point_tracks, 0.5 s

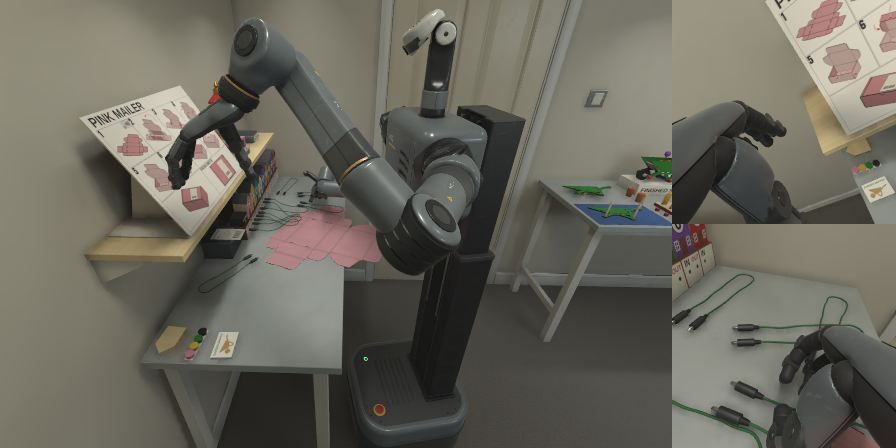R -120 -120 1597, -46 74 49, 22 -44 87, 11, tips 17 27 108, 26 65 109, 6 44 75, -13 40 67. L -215 -90 585, 0 86 51, 99 -8 13, 96, tips 17 13 122, 29 -106 123, 6 -107 125, -18 -107 121. Base. Camera 743, 0 -86 -51
0: (321.3, 178.9, 1.538)
1: (309.6, 199.7, 1.584)
2: (311.4, 197.4, 1.610)
3: (0.017, 0.027, 0.108)
4: (0.026, 0.065, 0.109)
5: (0.006, 0.044, 0.075)
6: (-0.013, 0.040, 0.067)
10: (201.3, 102.8, 0.524)
11: (248.4, 170.8, 0.593)
12: (181.6, 174.7, 0.577)
13: (0.017, 0.013, 0.122)
14: (0.029, -0.106, 0.123)
15: (0.006, -0.107, 0.125)
16: (-0.018, -0.107, 0.121)
base: (0.000, 0.000, 0.000)

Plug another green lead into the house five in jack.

0: (314.8, 182.9, 1.561)
1: (303.6, 203.2, 1.609)
2: (305.7, 200.8, 1.636)
3: (0.017, 0.028, 0.108)
4: (0.025, 0.065, 0.109)
6: (-0.013, 0.041, 0.066)
10: (201.0, 102.9, 0.524)
11: (248.2, 170.9, 0.593)
12: (181.3, 174.8, 0.578)
